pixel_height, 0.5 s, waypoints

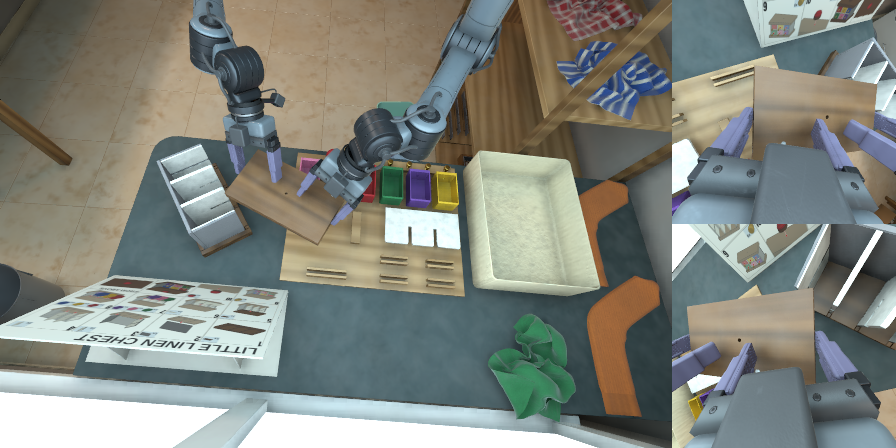R -132 619 377, 7 87 -49, -90 26 35, 86. L 8 615 298, -44 87 -21, -78 -26 57, 85. Base. Camera 796, 6 92 38, 100 -7 0

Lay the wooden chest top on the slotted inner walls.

R223158189499527495495 L263199191503533503495 B500500500
